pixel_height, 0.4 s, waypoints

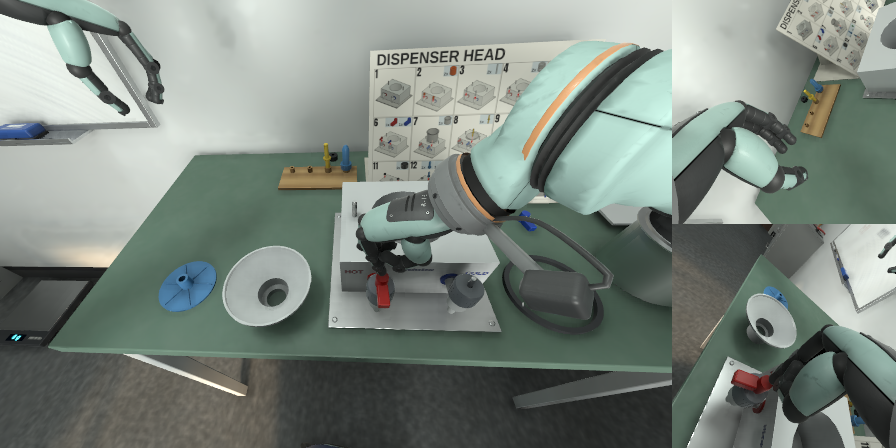R 42 249 150, 0 100 0, -93 0 36, 0, tips 18 37 68, 15 40 105, 5 37 62. L -252 106 313, 0 100 0, -55 0 -84, 26, tips 12 -20 104, 21 -58 106, 5 -59 106. Base. Camera 392, -4 75 66, 100 5 0

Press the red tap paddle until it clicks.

R382268140t499500500i500500500m500500500 L136098286500500500501t500500500i500500500
